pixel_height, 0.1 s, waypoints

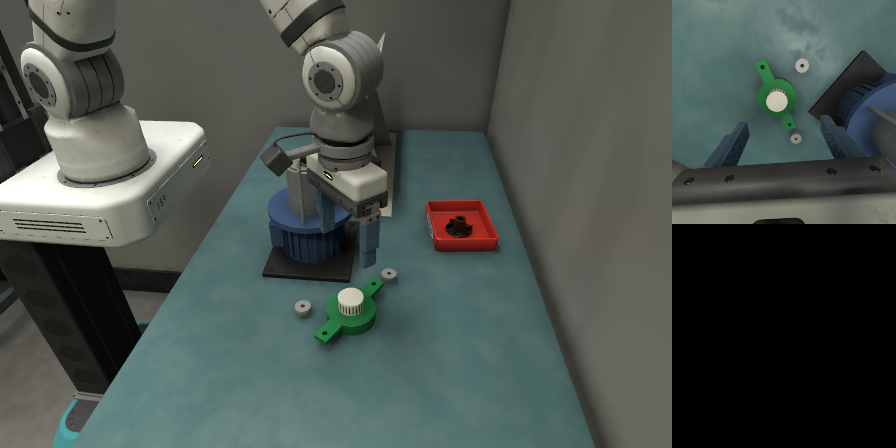R 3 352 467, 0 100 0, -56 0 83, 85. Base. Camera 491, -2 57 82, 100 3 0

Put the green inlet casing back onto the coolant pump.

R350281070499464499500 B500500500
